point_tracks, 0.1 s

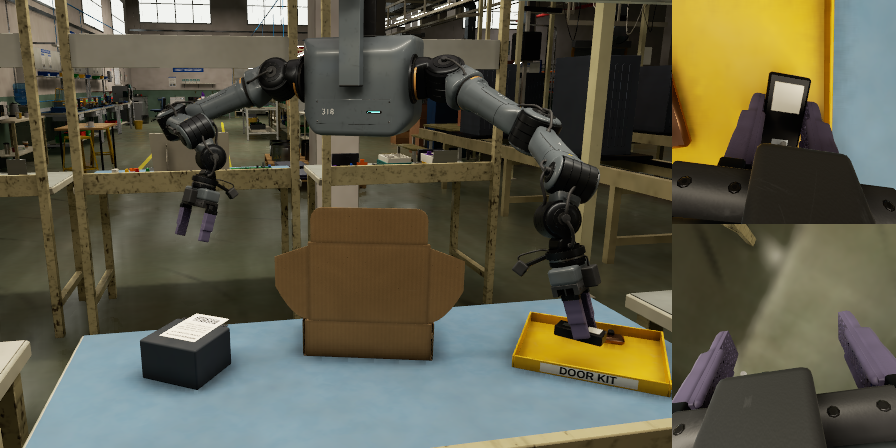R -380 26 1555, -23 97 -3, -74 -15 65, 94. L 458 194 1085, 24 97 -1, -62 14 -77, 34. Base. Camera 513, 0 -97 -23
0: (202.0, 188.8, 1.559)
1: (204.3, 236.5, 1.518)
2: (179.0, 229.4, 1.592)
10: (567.5, 264.7, 1.087)
11: (578.7, 332.0, 1.064)
12: (587.5, 323.8, 1.106)
base: (0.000, 0.000, 0.000)

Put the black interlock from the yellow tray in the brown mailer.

0: (201.9, 188.8, 1.559)
1: (204.0, 236.4, 1.518)
2: (178.8, 229.3, 1.592)
10: (540.3, 253.1, 1.108)
11: (546.2, 318.9, 1.088)
12: (558.8, 313.0, 1.121)
